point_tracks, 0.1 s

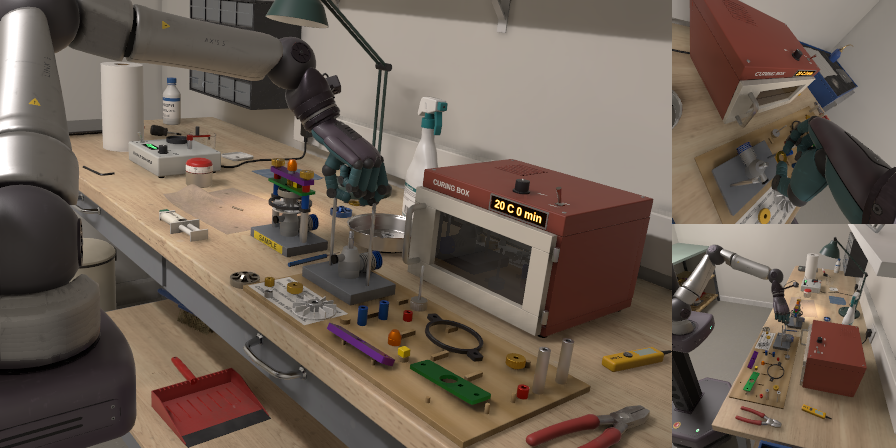R 28 -26 1099, -7 95 31, 91 18 -36, 6, tips 18 31 107, 18 61 108, 6 45 64, -10 42 57, -22 41 52. Base. Camera 456, 7 -95 -31
0: (359.2, 128.8, 1.062)
1: (345.2, 204.5, 1.103)
2: (361.1, 207.5, 1.094)
3: (0.018, 0.031, 0.107)
4: (0.018, 0.061, 0.108)
5: (0.006, 0.045, 0.064)
6: (-0.010, 0.042, 0.057)
7: (-0.022, 0.041, 0.052)
base: (0.000, 0.000, 0.000)

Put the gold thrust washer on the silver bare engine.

0: (357.9, 147.0, 1.071)
1: (346.0, 221.6, 1.112)
2: (357.8, 224.0, 1.105)
3: (0.017, 0.033, 0.105)
4: (0.019, 0.056, 0.106)
6: (-0.010, 0.043, 0.057)
7: (-0.021, 0.041, 0.053)
